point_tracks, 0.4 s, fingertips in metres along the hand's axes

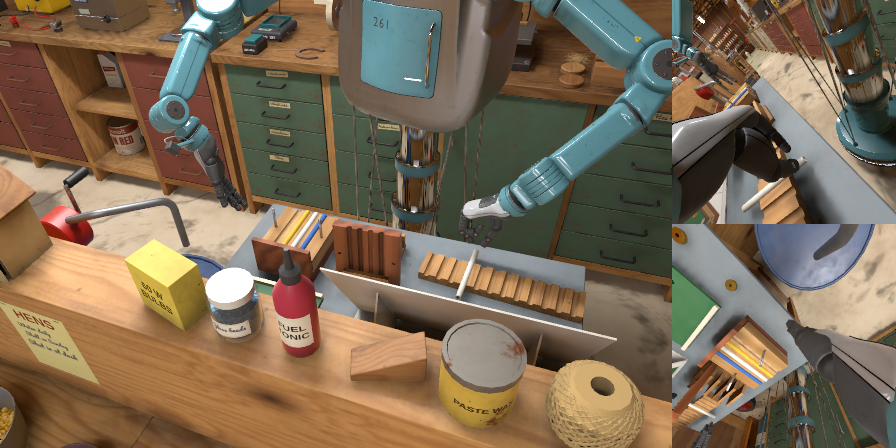R -190 -94 1160, 94 34 -4, -17 57 80, 30, tips 55 104 74, 27 144 97, 4 153 102. L 309 35 1135, 6 76 65, 90 24 -37, 6, tips 15 -32 124, 15 -61 125, 7 -44 74. Base. Camera 835, -6 -76 -64
0: (200.0, 163.1, 1.164)
1: (250.5, 173.7, 1.140)
2: (249.6, 187.9, 1.179)
3 thumb: (0.055, 0.104, 0.074)
4 index: (0.027, 0.144, 0.097)
5 middle: (0.004, 0.153, 0.102)
10: (482.9, 195.4, 1.057)
11: (482.1, 240.5, 1.130)
12: (470.5, 237.6, 1.140)
13 thumb: (0.015, -0.032, 0.124)
14 index: (0.015, -0.061, 0.125)
15 middle: (0.007, -0.044, 0.074)
base: (0.000, 0.000, 0.000)

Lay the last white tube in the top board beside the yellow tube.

0: (199.9, 163.2, 1.164)
1: (250.4, 173.8, 1.140)
2: (249.5, 188.0, 1.179)
5 middle: (0.004, 0.153, 0.103)
10: (482.3, 202.0, 1.069)
11: (481.5, 246.2, 1.142)
12: (470.0, 243.3, 1.151)
15 middle: (0.006, -0.044, 0.073)
